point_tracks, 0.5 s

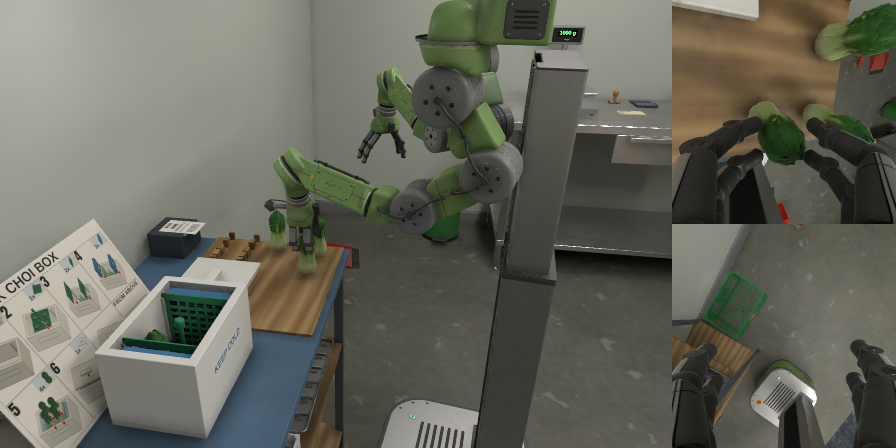R 157 -236 1799, -6 83 55, 93 -16 33, 126, tips 18 -74 147, 18 74 147, -18 74 147, -18 -74 147. L -79 39 1400, 8 67 74, 16 -74 65, 42, tips 19 29 147, 18 -29 147, -18 -29 147, -18 29 147. Base. Camera 759, -1 -90 -44
0: (384.7, 120.9, 1.732)
1: (361.3, 156.3, 1.774)
2: (399.8, 151.5, 1.823)
3: (0.018, -0.074, 0.147)
4: (0.018, 0.074, 0.147)
5: (-0.018, 0.074, 0.147)
6: (-0.018, -0.074, 0.147)
10: (299.5, 206.7, 1.311)
11: (307.5, 229.1, 1.420)
12: (302.9, 246.8, 1.380)
13: (0.019, 0.029, 0.147)
14: (0.018, -0.029, 0.147)
15: (-0.018, -0.029, 0.147)
16: (-0.018, 0.029, 0.147)
base: (0.000, 0.000, 0.000)

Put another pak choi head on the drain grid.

10: (299.6, 206.8, 1.310)
11: (307.2, 230.9, 1.416)
12: (303.5, 245.2, 1.383)
13: (0.019, 0.023, 0.147)
14: (0.018, -0.023, 0.147)
15: (-0.018, -0.024, 0.147)
16: (-0.018, 0.023, 0.147)
